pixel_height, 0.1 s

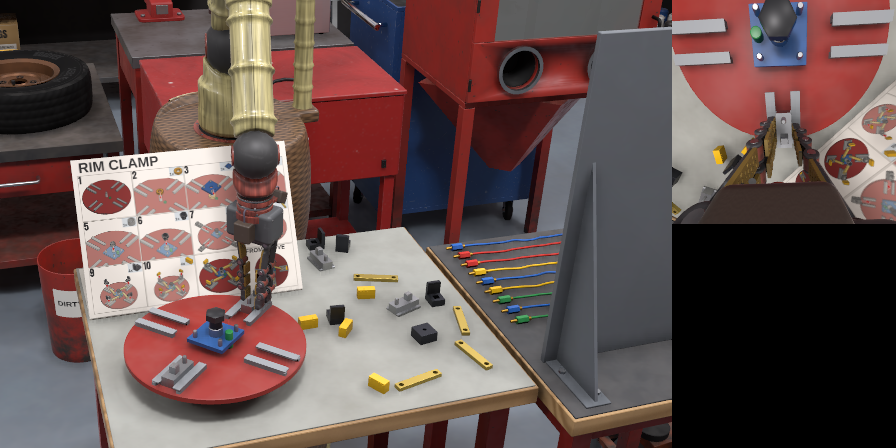R -108 954 1517, 0 100 1, -90 -1 44, 23. Base. Camera 1041, 2 47 88, 100 -4 0

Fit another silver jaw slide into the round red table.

R249295087500500500490
